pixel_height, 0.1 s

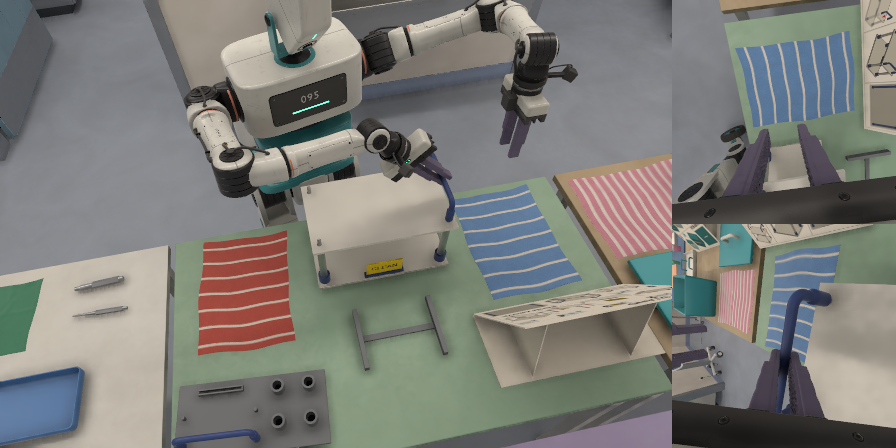R 223 882 765, 70 71 13, -69 71 -13, 13. L 385 832 814, 1 100 -6, 19 -7 -98, 38. Base. Camera 1142, -4 81 58, 100 5 0

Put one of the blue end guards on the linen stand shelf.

R442177254500500500487 B500500500
